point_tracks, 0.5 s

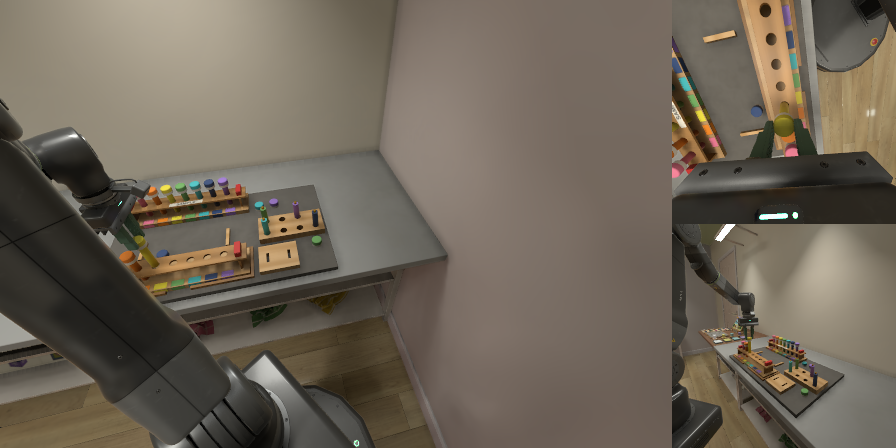R -464 35 634, 0 70 71, 13 71 -69, 27. Base. Camera 654, 0 -70 -71
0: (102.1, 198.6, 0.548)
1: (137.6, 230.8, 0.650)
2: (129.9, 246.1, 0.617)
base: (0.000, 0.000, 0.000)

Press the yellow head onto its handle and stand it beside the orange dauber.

0: (112.4, 212.1, 0.573)
1: (144.3, 242.4, 0.672)
2: (138.6, 254.7, 0.646)
